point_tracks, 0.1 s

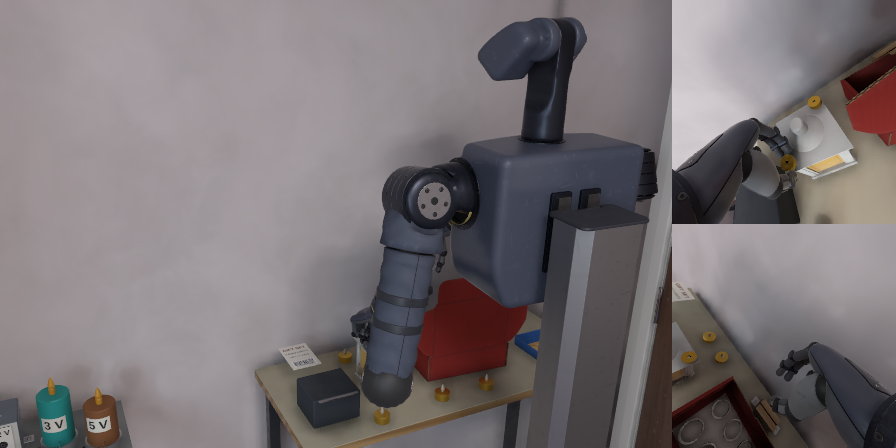R 258 112 1765, -1 95 32, -72 -23 66, 29, tips 15 25 125, 24 69 126, 6 69 125, -10 40 66, -21 39 60. L 93 302 1596, 0 95 33, 49 28 -82, 26, tips 15 -26 124, 24 -68 125, 7 -68 126, -10 -41 66, -22 -38 59. Camera 1721, 0 -95 -33
0: (432.5, 222.5, 1.726)
1: (437.6, 266.9, 1.748)
2: (422.7, 261.9, 1.781)
3: (0.015, 0.025, 0.125)
4: (0.024, 0.069, 0.126)
5: (0.006, 0.069, 0.125)
6: (-0.010, 0.040, 0.066)
7: (-0.021, 0.039, 0.060)
10: (373.8, 301.7, 1.557)
11: (378.3, 350.3, 1.577)
12: (368.0, 341.9, 1.616)
13: (0.015, -0.026, 0.124)
14: (0.024, -0.068, 0.125)
15: (0.007, -0.068, 0.126)
16: (-0.010, -0.041, 0.066)
17: (-0.022, -0.038, 0.059)

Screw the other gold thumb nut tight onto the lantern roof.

0: (431.8, 222.6, 1.726)
1: (436.8, 267.0, 1.749)
2: (422.1, 262.1, 1.781)
10: (373.8, 302.1, 1.558)
11: (377.8, 350.7, 1.578)
12: (367.2, 342.4, 1.615)
14: (0.024, -0.067, 0.125)
15: (0.007, -0.068, 0.125)
16: (-0.010, -0.041, 0.065)
17: (-0.021, -0.039, 0.059)
